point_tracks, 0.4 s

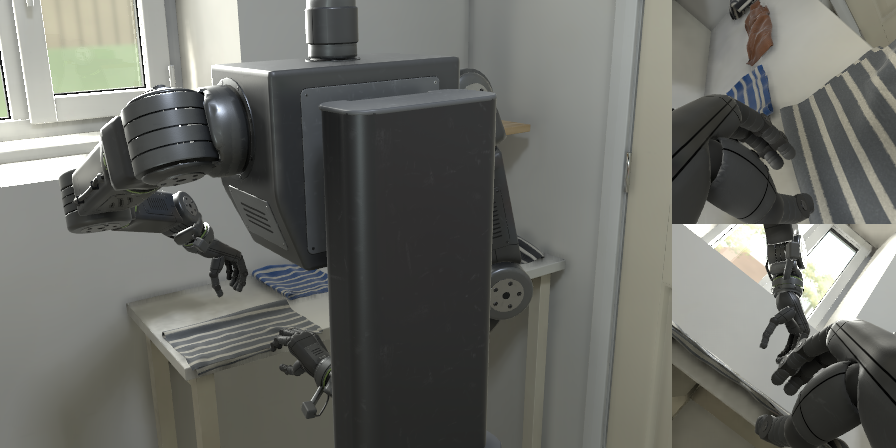R -103 247 1341, -58 28 77, -34 -94 9, 26, tips 12 20 104, 18 58 105, 3 59 105, -11 59 102, -23 60 92. L -217 132 1467, 3 96 29, -76 21 -61, 30, tips 12 -18 104, 17 -60 105, 3 -60 105, -11 -61 102, -23 -62 92. Base. Camera 1420, -3 -96 -29
0: (315.4, 346.2, 1.249)
1: (283.5, 367.7, 1.339)
2: (275.2, 344.3, 1.343)
3: (0.012, 0.020, 0.104)
4: (0.018, 0.058, 0.105)
5: (0.003, 0.059, 0.105)
6: (-0.011, 0.059, 0.102)
7: (-0.023, 0.060, 0.092)
10: (223.9, 231.4, 1.432)
11: (217.7, 291.0, 1.452)
12: (238.5, 284.6, 1.482)
13: (0.012, -0.018, 0.104)
14: (0.017, -0.060, 0.105)
15: (0.003, -0.060, 0.105)
16: (-0.011, -0.061, 0.102)
17: (-0.023, -0.062, 0.092)
base: (0.000, 0.000, 0.000)

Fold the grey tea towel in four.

0: (310.1, 343.0, 1.263)
1: (278.9, 364.5, 1.353)
2: (270.7, 341.4, 1.357)
10: (223.8, 241.9, 1.444)
11: (217.5, 300.9, 1.463)
12: (238.3, 294.4, 1.494)
13: (0.013, -0.019, 0.104)
